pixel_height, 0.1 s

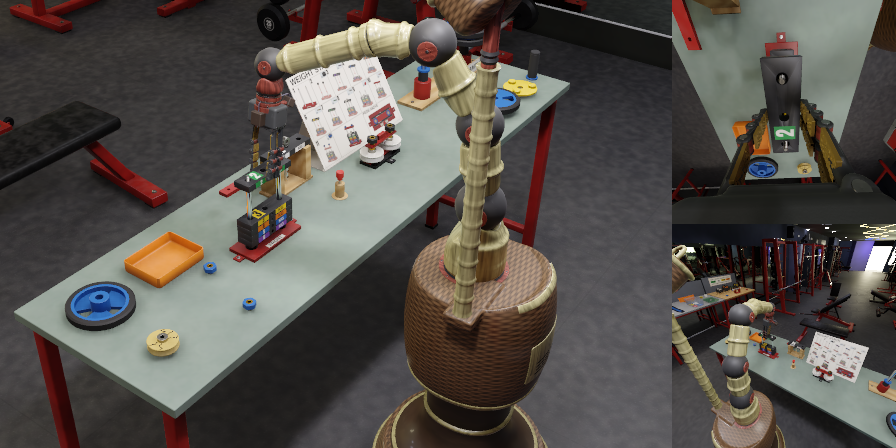R -176 1235 2039, -9 99 -14, 80 -1 -60, 49. Base. Camera 1463, 1 57 82, 100 -1 0

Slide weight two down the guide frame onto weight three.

R263178194500500500489
